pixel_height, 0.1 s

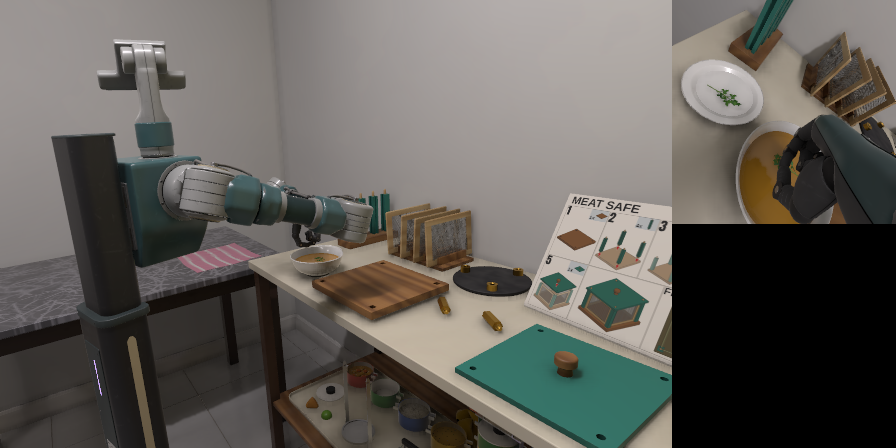R -109 398 1301, 0 100 1, 87 -1 50, 0, tips 17 39 106, 20 51 108, 6 44 68, -10 41 61, -21 40 55. Base. Camera 476, -1 24 97, 100 5 0

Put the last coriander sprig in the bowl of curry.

R308256054499500500500t500502499i500498499m500500500r500500500l500500500 B500500500
